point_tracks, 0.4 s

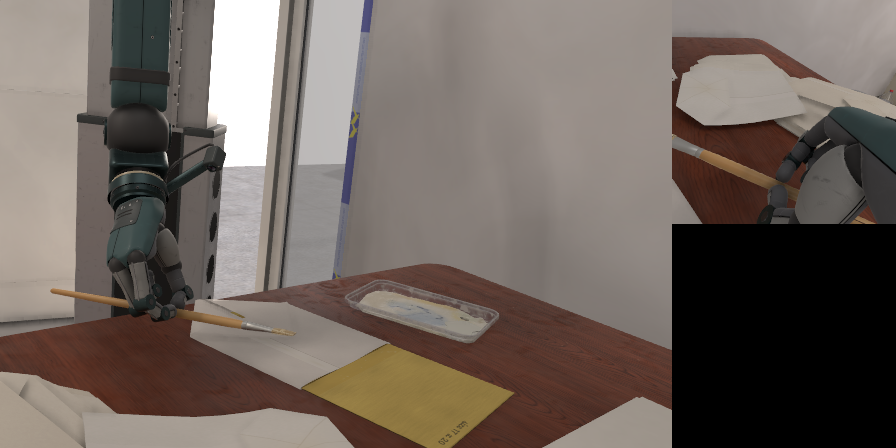R -171 102 707, 38 92 10, -25 20 -95, 2, tips 18 31 106, 20 51 107, 6 44 65. Camera 1072, 11 -97 -24
0: (124.8, 214.7, 0.695)
1: (176.3, 316.8, 0.717)
2: (166.4, 323.9, 0.696)
3: (0.018, 0.031, 0.106)
4: (0.020, 0.051, 0.107)
5: (0.006, 0.044, 0.065)

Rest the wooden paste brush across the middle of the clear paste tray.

0: (136.3, 201.3, 0.696)
1: (187.1, 303.4, 0.720)
2: (178.6, 309.7, 0.701)
3: (0.017, 0.032, 0.106)
4: (0.020, 0.048, 0.106)
5: (0.006, 0.044, 0.066)
